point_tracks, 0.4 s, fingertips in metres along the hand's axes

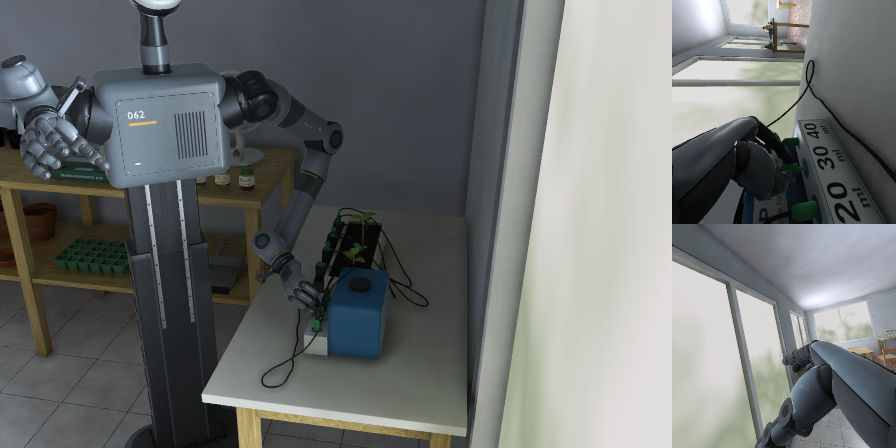R -409 -103 1050, 75 63 -20, -24 -2 -97, 96, tips 17 -13 122, 29 106 123, 6 107 125, -18 107 121. L -44 214 1668, 78 61 14, 4 -27 96, 1, tips 17 -35 123, 25 -59 125, 6 -45 63, -14 -43 57. Base. Camera 997, 1 -90 -43
0: (30.4, 114.6, 1.074)
1: (101.0, 163.0, 1.106)
2: (56.1, 154.4, 0.994)
3 thumb: (0.017, -0.013, 0.122)
4 index: (0.029, 0.106, 0.123)
5 middle: (0.006, 0.107, 0.125)
6 ring: (-0.018, 0.107, 0.121)
10: (280.3, 278.8, 1.652)
11: (317.9, 305.4, 1.678)
12: (317.4, 308.5, 1.658)
13 thumb: (0.017, -0.035, 0.123)
14 index: (0.025, -0.059, 0.125)
15 middle: (0.006, -0.045, 0.063)
16 ring: (-0.014, -0.043, 0.057)
base: (0.000, 0.000, 0.000)

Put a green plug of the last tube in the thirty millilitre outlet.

0: (30.8, 114.5, 1.074)
1: (101.4, 163.0, 1.106)
2: (56.5, 154.3, 0.994)
10: (280.8, 279.7, 1.654)
11: (318.3, 306.3, 1.680)
12: (317.8, 309.5, 1.661)
13 thumb: (0.020, -0.051, 0.118)
14 index: (0.024, -0.043, 0.118)
15 middle: (0.006, -0.045, 0.064)
16 ring: (-0.013, -0.043, 0.057)
